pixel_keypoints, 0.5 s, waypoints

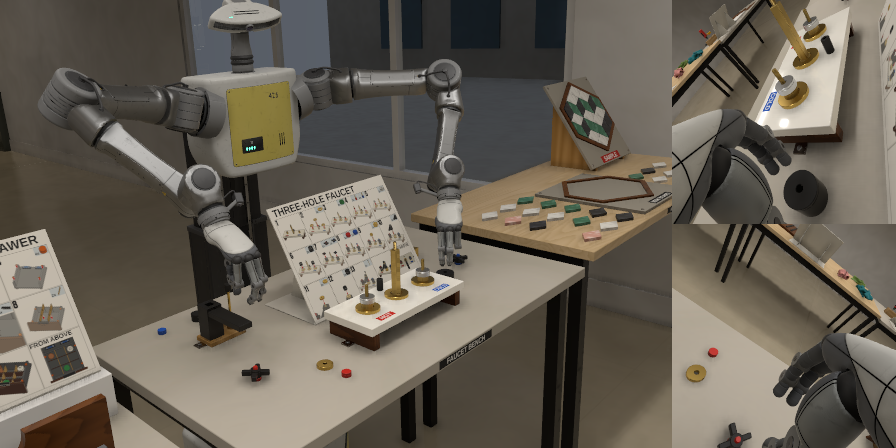R -181 137 1362, 5 95 30, 67 19 -72, 41, tips 14 22 134, 26 79 135, 7 80 135, -11 44 71. L 292 84 1817, 6 95 30, 10 -31 95, 61, tips 12 -12 134, 25 -90 135, 7 -90 135, -11 -43 71. Base. Camera 717, -6 -95 -30

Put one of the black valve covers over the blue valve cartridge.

R405592520403666518419679522t500499500i500499500m500501500r500500500 L607481500606537502608554498t500500500i500501500m500500500r500500500 B500500500
